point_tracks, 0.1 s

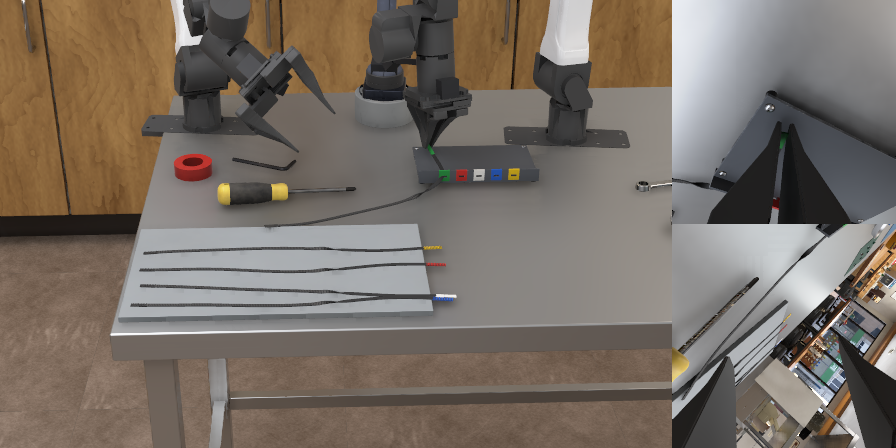R -37 -143 1651, 71 67 -24, 69 -73 0, 75. L 142 -130 1745, 7 94 33, 94 -18 31, 6. Camera 754, -1 -88 -48
0: (253.8, 74.6, 1.679)
1: (287.7, 149.7, 1.651)
2: (332.0, 102.8, 1.651)
10: (422.4, 63.5, 1.706)
11: (433.5, 138.3, 1.749)
12: (418.5, 140.9, 1.741)

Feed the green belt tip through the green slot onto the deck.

0: (253.8, 74.6, 1.680)
1: (287.8, 149.7, 1.651)
2: (332.0, 102.8, 1.651)
10: (421.4, 63.6, 1.709)
11: (432.4, 138.2, 1.752)
12: (418.2, 140.8, 1.745)
